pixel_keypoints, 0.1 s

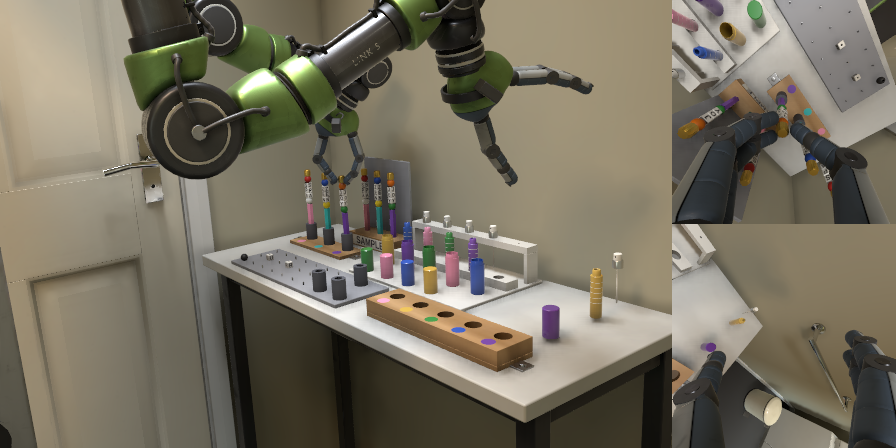R 274 -124 923, 81 45 38, 55 -80 -25, 126, tips 0 -75 146, 12 74 147, -12 74 147. L 10 -99 1454, 6 97 23, -99 3 13, 13, tips 0 16 145, 12 -14 147, -12 -14 147. Base. Camera 416, -7 -97 -24

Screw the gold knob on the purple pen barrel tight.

R637289500i500500500m500500500 L500342500499428500509427501t500495500i500506500m500505500 B500500500
